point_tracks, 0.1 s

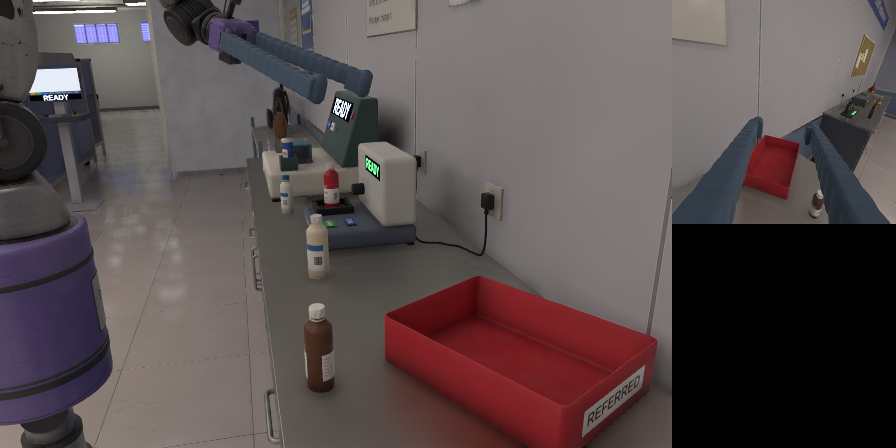R 4 -241 931, 75 46 -48, -63 26 -73, 100. Camera 1399, -4 -95 -30
0: (288.3, 61.3, 0.989)
1: (358.1, 80.9, 0.975)
2: (314.2, 86.0, 0.887)

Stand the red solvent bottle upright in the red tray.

0: (285.3, 61.9, 1.029)
1: (352.3, 83.2, 1.033)
2: (317.2, 88.0, 0.937)
